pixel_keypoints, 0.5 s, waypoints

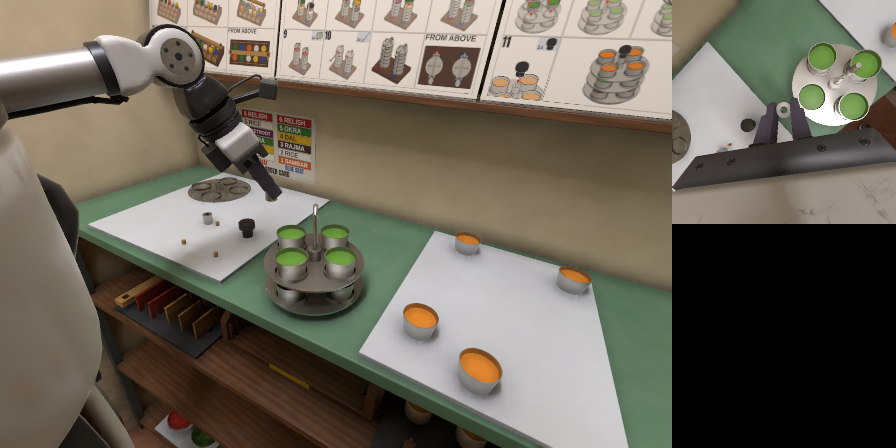R -110 -61 537, 41 63 66, 52 43 -74, 18. Camera 364, 5 -88 -48

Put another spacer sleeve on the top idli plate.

R441340306470437357484444374
